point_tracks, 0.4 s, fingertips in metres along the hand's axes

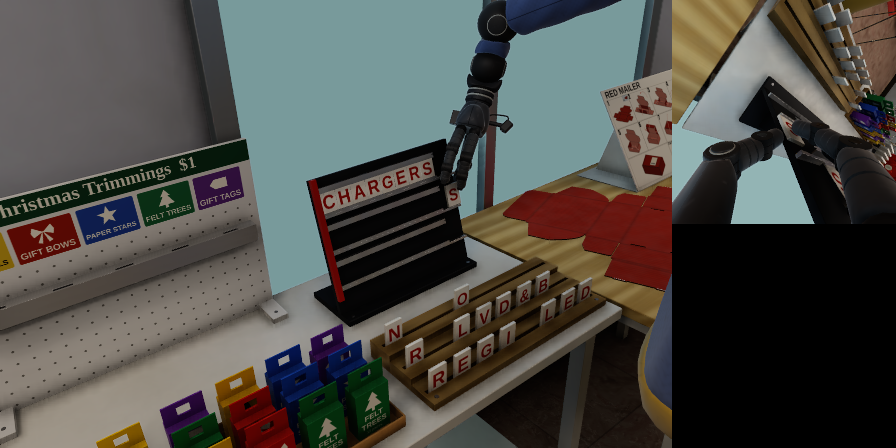R 272 -99 1191, -26 96 3, -34 -6 -94, 30, tips 0 -12 177, 15 19 178, -15 62 178. Camera 627, -9 -90 -43
0: (470.0, 127.6, 1.187)
1: (457.0, 180.7, 1.214)
2: (454.3, 177.5, 1.167)
3 thumb: (0.000, -0.012, 0.177)
4 index: (0.015, 0.019, 0.178)
5 middle: (-0.015, 0.062, 0.178)

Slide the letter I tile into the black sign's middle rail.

0: (477.6, 123.3, 1.189)
1: (464.6, 176.5, 1.216)
2: (462.3, 173.2, 1.169)
